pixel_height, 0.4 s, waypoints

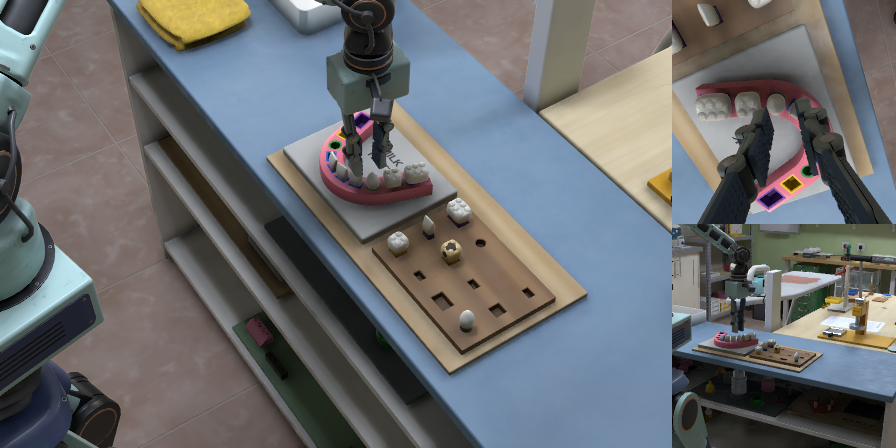R 23 1129 1101, 0 100 1, -90 0 -43, 24. Base. Camera 1239, -1 76 65, 100 2 0

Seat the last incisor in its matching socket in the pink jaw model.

R429205085500486500500 B500500500
